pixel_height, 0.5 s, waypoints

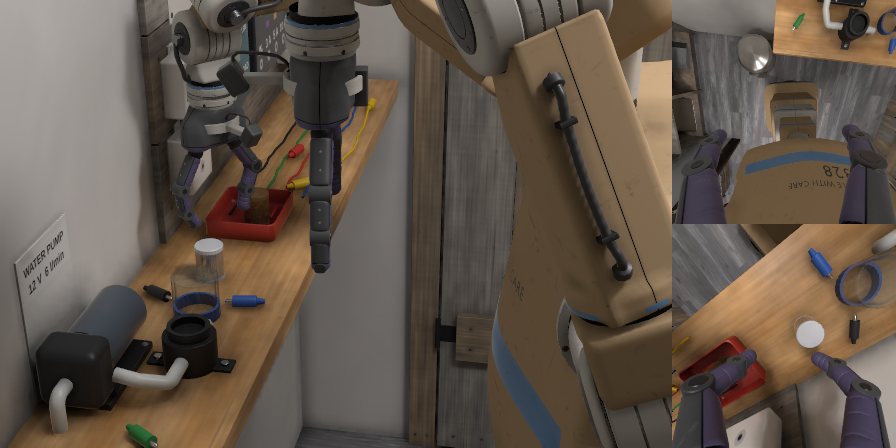R -161 626 1317, 0 100 0, -75 1 -67, 62, tips 0 -39 146, 0 39 146. L -14 422 872, 0 100 0, 6 0 100, 126, tips 0 75 146, 0 -74 147. Base. Camera 707, -1 44 90, 100 1 0

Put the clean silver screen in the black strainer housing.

R206226073499503500501t500499500i500501500 L326214285500500500500 B500500500
